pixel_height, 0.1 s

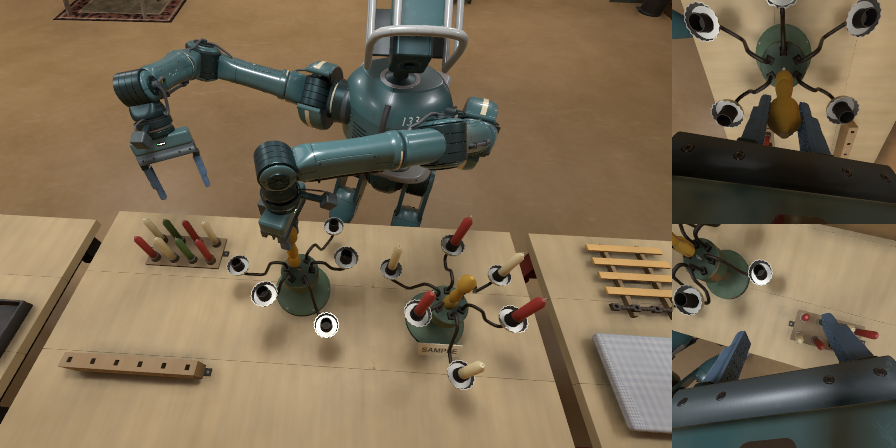R -334 533 457, 17 90 -39, -92 0 -40, 85. L -91 558 342, -1 100 -1, -31 -1 -95, 31. Base. Camera 846, 1 83 56, 100 -1 0

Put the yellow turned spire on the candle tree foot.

R183186313 L293239276500500500469 B500500500
